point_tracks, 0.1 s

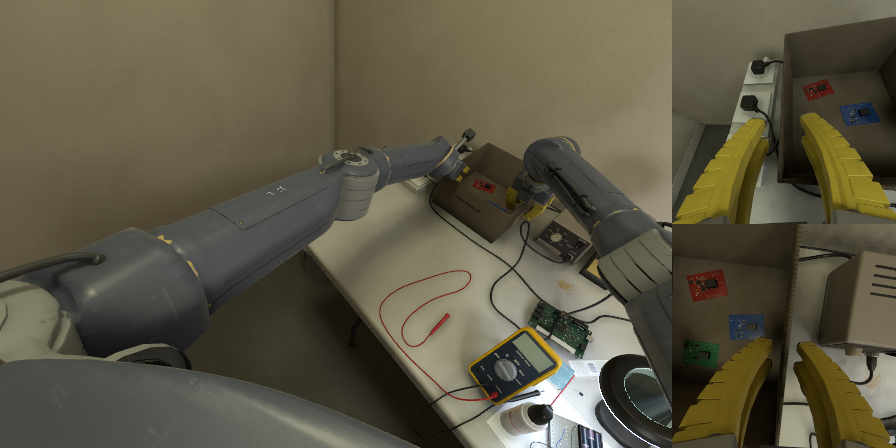R 542 -45 880, 26 43 86, 63 60 -49, 29. L 369 -175 955, 51 -4 86, 70 60 -39, 42. Camera 740, 0 -64 -77
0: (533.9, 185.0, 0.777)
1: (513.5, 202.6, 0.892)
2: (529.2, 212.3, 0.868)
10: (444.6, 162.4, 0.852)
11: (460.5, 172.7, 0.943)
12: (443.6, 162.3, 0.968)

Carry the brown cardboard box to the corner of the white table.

0: (534.1, 184.8, 0.776)
1: (518.5, 205.2, 0.884)
2: (525.0, 209.2, 0.874)
10: (444.8, 162.6, 0.852)
11: (454.9, 169.1, 0.952)
12: (448.9, 165.4, 0.960)
